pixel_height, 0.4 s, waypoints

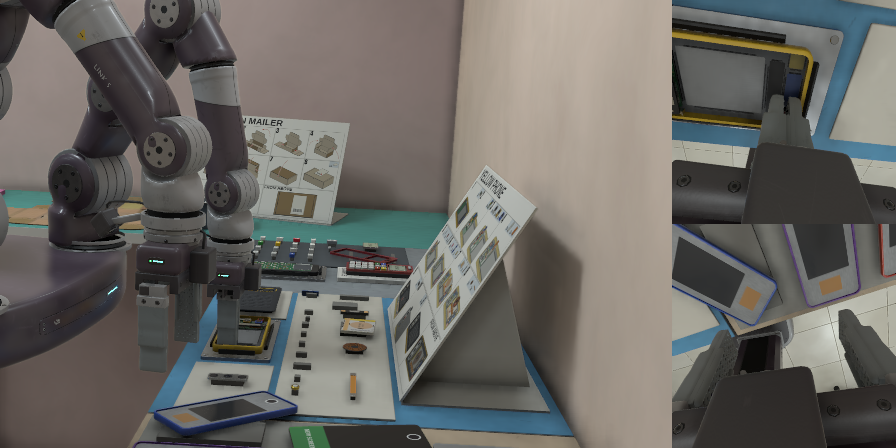R -169 333 964, 0 100 0, -18 0 -98, 94. L -142 433 1304, 0 100 0, -7 0 -100, 3. Base. Camera 455, 1 19 98, 100 -5 0

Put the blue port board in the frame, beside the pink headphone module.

R171344122 L228328033499506500519 B500500500
